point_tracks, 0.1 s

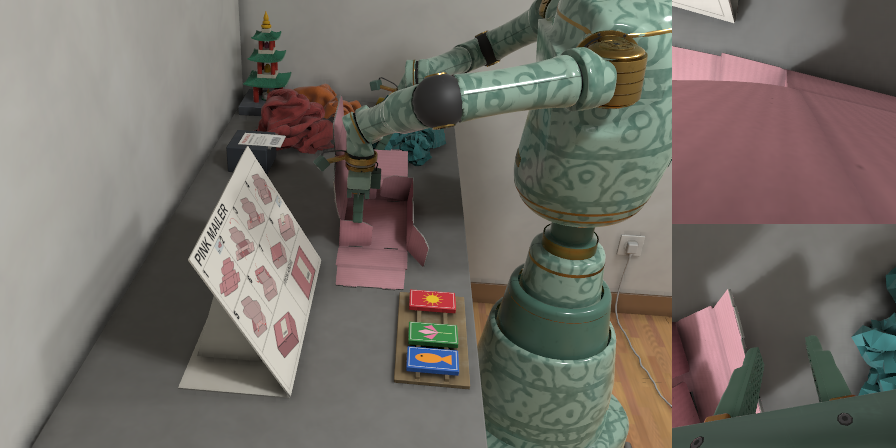R 119 -211 1892, -41 76 50, 14 -49 86, 40. L 48 -17 1579, -3 87 50, 8 -49 87, 0. Base. Camera 1659, 2 -86 -50
0: (400.8, 104.3, 1.831)
1: (379.2, 147.5, 1.866)
2: (381.1, 138.4, 1.917)
10: (359.4, 165.7, 1.520)
11: (357.0, 213.1, 1.588)
12: (356.5, 217.5, 1.571)
base: (0.000, 0.000, 0.000)

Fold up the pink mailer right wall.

0: (400.2, 98.8, 1.804)
1: (378.8, 143.1, 1.837)
2: (379.7, 133.9, 1.889)
10: (358.8, 169.0, 1.523)
11: (357.1, 216.1, 1.591)
12: (356.7, 220.7, 1.573)
